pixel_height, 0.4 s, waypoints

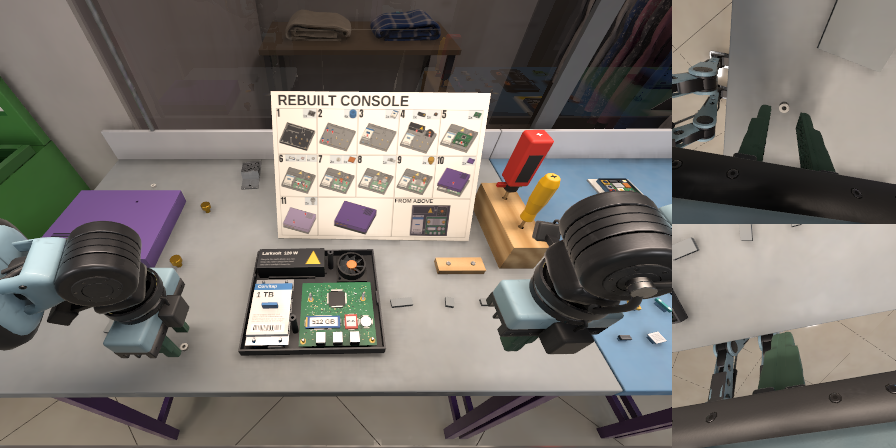R 239 409 160, 0 100 0, 100 0 2, 0. L -256 482 192, 0 100 0, 0 0 100, 28. Base. Head 0 48. Camera 521, 0 74 68, 100 0 0

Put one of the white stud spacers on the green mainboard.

R511340112500500500502 L181344013500500500500
